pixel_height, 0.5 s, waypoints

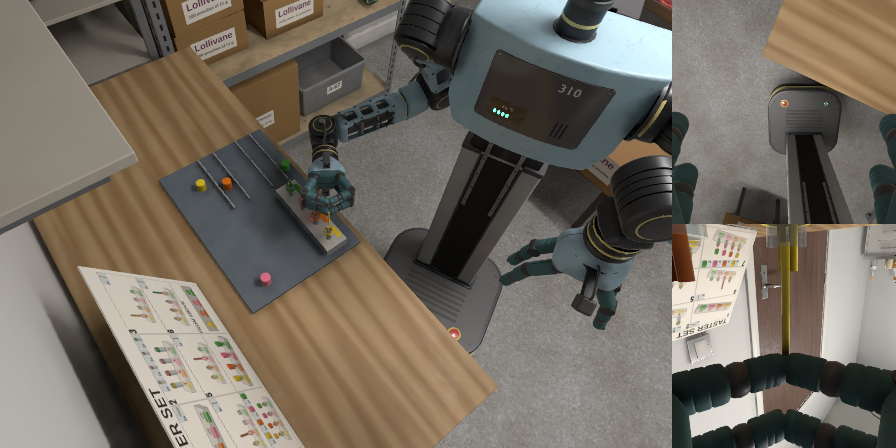R 18 821 538, 6 0 -100, 100 0 6, 0, tips 19 -4 108, 19 6 109, -19 5 108, -19 -5 109. L 334 594 270, 0 100 0, -88 0 48, 112, tips 19 66 131, 19 -66 131, -19 -66 131, -19 66 131. Base. Camera 965, 3 85 53, 100 -4 0

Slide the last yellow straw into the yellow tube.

R328216130499500500501t500510492i500484484m500485486r500515486 L555288371500500500500 B500500500
